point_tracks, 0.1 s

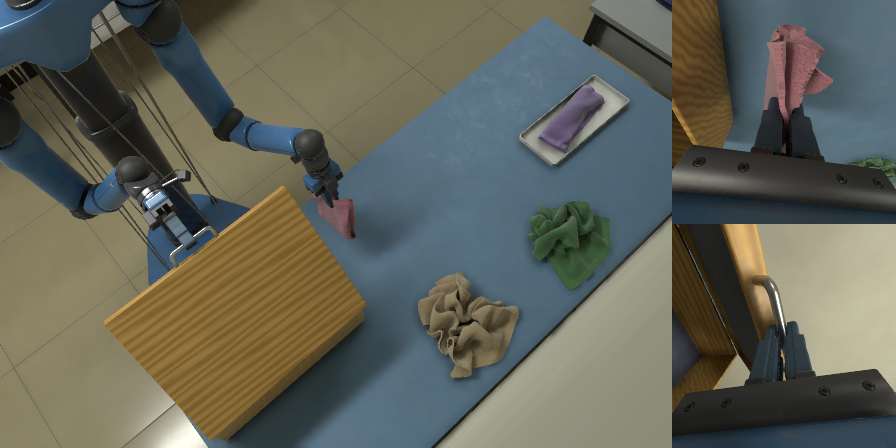R -331 40 1283, 65 73 -24, 2 -33 -94, 10. L -11 -67 1603, 25 60 76, 76 -61 24, 12. Base. Camera 2425, -7 -43 -90
0: (157.1, 202.6, 1.311)
1: (189.2, 242.8, 1.297)
2: (186.3, 238.8, 1.269)
10: (319.7, 170.5, 1.512)
11: (335.3, 195.8, 1.607)
12: (326.7, 202.5, 1.600)
base: (0.000, 0.000, 0.000)

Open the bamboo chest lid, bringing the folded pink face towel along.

0: (160.6, 206.3, 1.269)
1: (193.6, 247.7, 1.253)
2: (190.9, 244.0, 1.227)
10: (319.7, 170.8, 1.512)
11: (334.7, 196.5, 1.606)
12: (327.5, 202.2, 1.600)
